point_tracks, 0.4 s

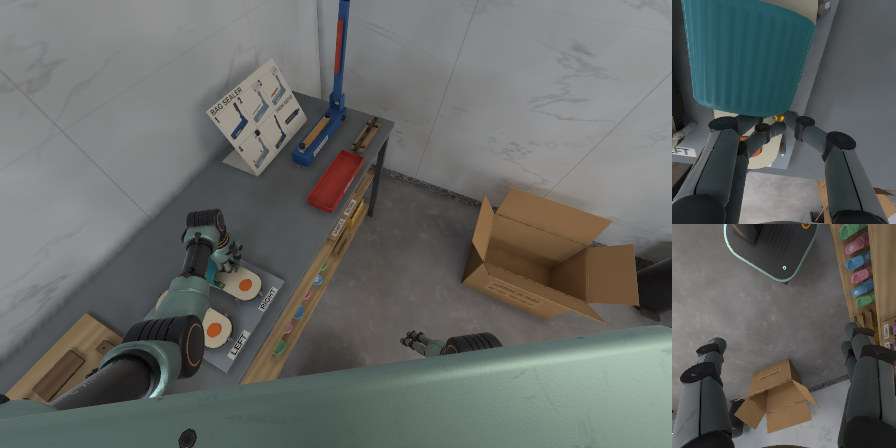R 222 328 648, -1 49 87, -63 -68 37, 126, tips 0 -75 146, 12 74 147, -12 74 147. L -321 126 880, 0 54 84, 32 -80 51, 0, tips 0 9 145, 12 -12 147, -12 -4 145. Base. Camera 1678, 0 -54 -84
0: (448.3, 360.3, 0.543)
1: (454.3, 391.3, 0.621)
2: (406.8, 337.2, 0.675)
3: (0.000, -0.075, 0.146)
4: (0.012, 0.074, 0.147)
5: (-0.012, 0.074, 0.147)
10: (221.3, 244.5, 0.780)
11: (235.9, 259.7, 0.886)
12: (232.7, 265.2, 0.875)
13: (0.000, 0.009, 0.145)
14: (0.012, -0.012, 0.147)
15: (-0.012, -0.004, 0.145)
base: (0.000, 0.000, 0.000)

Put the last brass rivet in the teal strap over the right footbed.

0: (448.1, 360.1, 0.543)
1: (454.2, 391.1, 0.621)
2: (406.6, 337.0, 0.675)
10: (221.2, 244.6, 0.780)
11: (236.6, 258.5, 0.889)
12: (231.9, 266.7, 0.873)
13: (0.000, 0.014, 0.145)
14: (0.012, -0.018, 0.147)
15: (-0.012, -0.010, 0.146)
